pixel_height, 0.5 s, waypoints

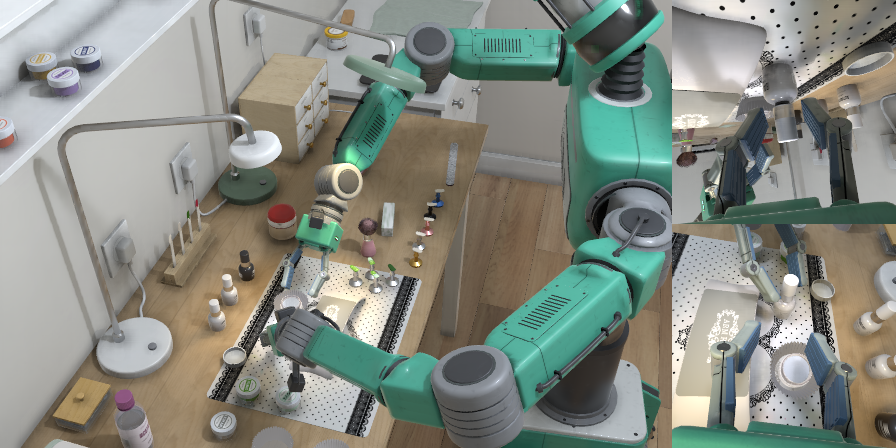R -104 1039 1069, -35 57 -74, -90 0 43, 45. L -139 1069 982, -27 67 69, -93 0 -37, 35. Base. Camera 1121, -2 64 77, 100 4 0

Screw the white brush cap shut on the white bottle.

R299286083 L279330054488501495501 B500500500
